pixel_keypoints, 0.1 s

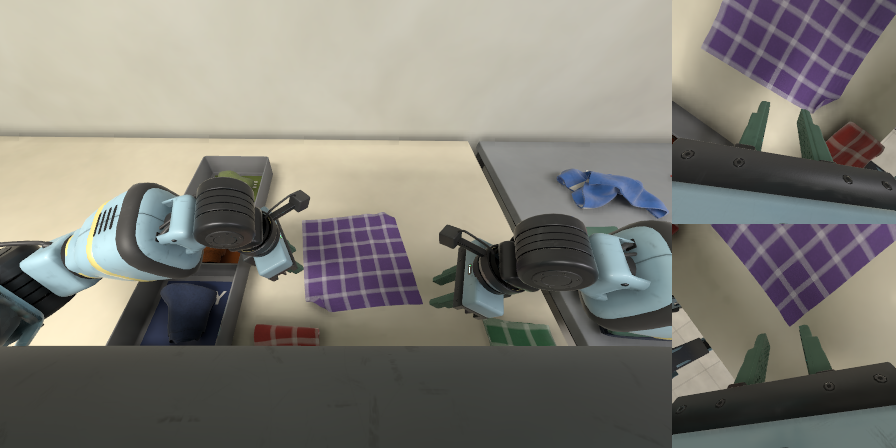R 197 128 467, -28 45 85, 35 -77 53, 37. L -86 70 494, 25 40 88, 42 78 -47, 34. Base. Head 0 54. Camera 1353, 0 -59 -81

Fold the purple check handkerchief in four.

R652572501600622497603577504 L426521499461568499452534499 B500500500
